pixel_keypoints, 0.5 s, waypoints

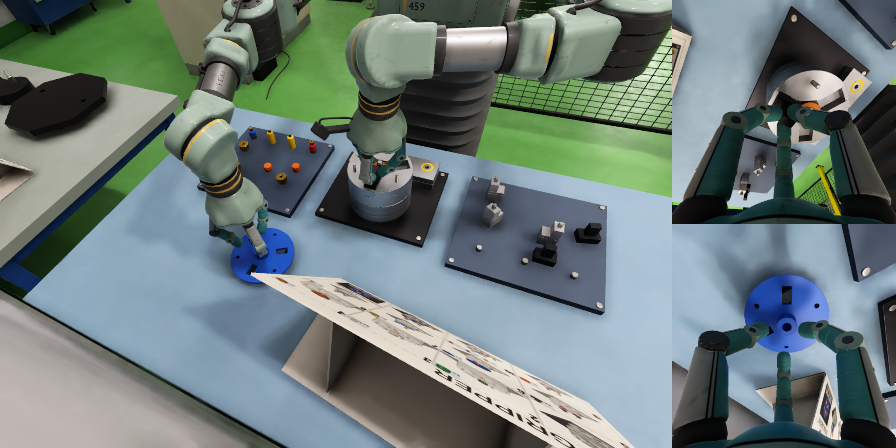R -157 29 664, 10 60 79, 99 -13 -2, 39, tips 0 -28 147, 24 14 147, -24 14 147. L 69 -96 645, 4 50 86, -58 -69 43, 8, tips 0 13 145, 9 -5 144, -11 -6 146. Base. Camera 590, -10 -60 -79

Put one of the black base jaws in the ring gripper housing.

R395459500400524500434518500t500500500i500500500m500500500 L534347535532419519538429522t500489494i490506494m512511492 B500500500
